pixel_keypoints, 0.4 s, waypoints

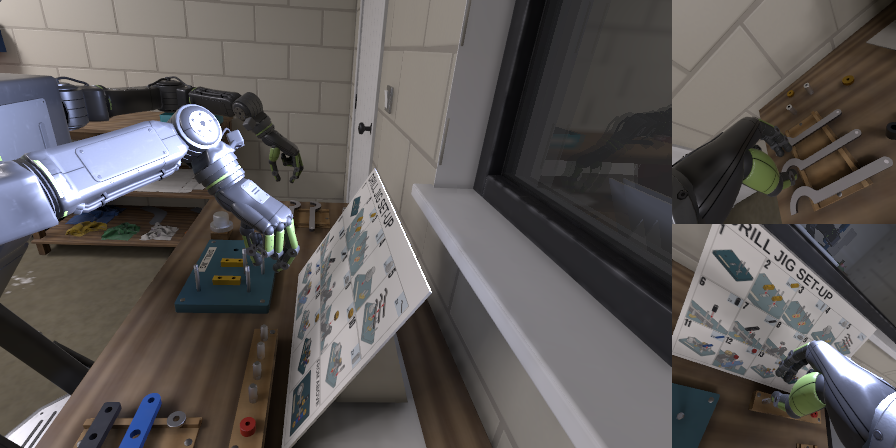R -110 58 599, -6 90 43, 98 13 -14, 21, tips 15 29 125, 24 65 126, 6 65 125, -10 40 66, -21 39 60. L -152 -139 1102, -6 90 43, -100 -3 -8, 26, tips 15 -27 124, 24 -67 126, 6 -68 125, -10 -40 66, -21 -39 60. Base. Camera 478, 6 -90 -43

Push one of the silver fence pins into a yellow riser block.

R429523512420616511441622511t500500500i500500500m500500500r500500500l500500499 L449369500439429499457430500t500500500i500500500m500500500r500500499l501500500 B500500500
